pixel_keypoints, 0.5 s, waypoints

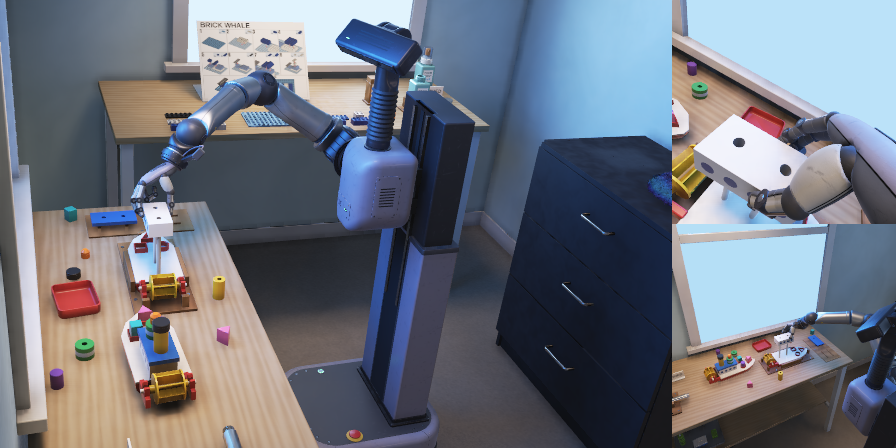R -411 -28 1867, 6 100 4, -94 7 -34, 48, tips 12 8 104, 20 68 105, 5 68 105, -9 36 46. Base. Camera 1063, 11 -88 -46

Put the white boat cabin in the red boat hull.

R317408504332485501309488504t502533492i499484497m500482495r500500500 B500500500
